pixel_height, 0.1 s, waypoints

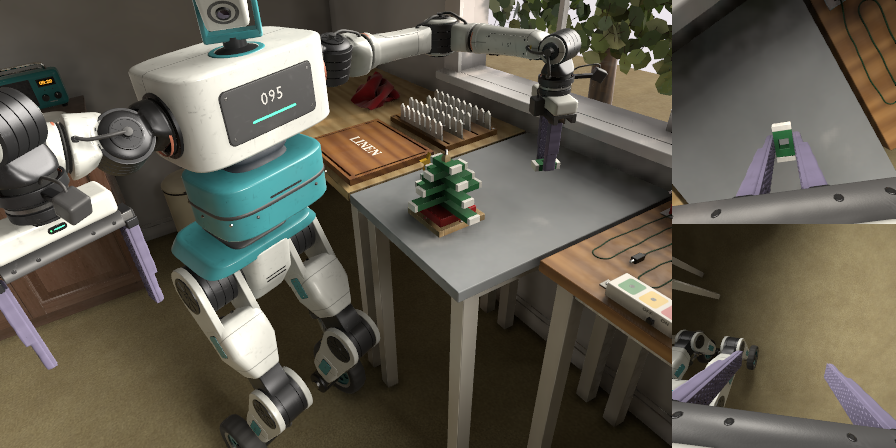R -337 401 431, 0 100 0, -70 0 -71, 128. L 425 555 1007, 2 100 0, 4 0 -100, 28. Base. Camera 653, -6 55 83, 99 11 0

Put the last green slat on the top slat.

R103321252 L506145155500479502472 B499500500
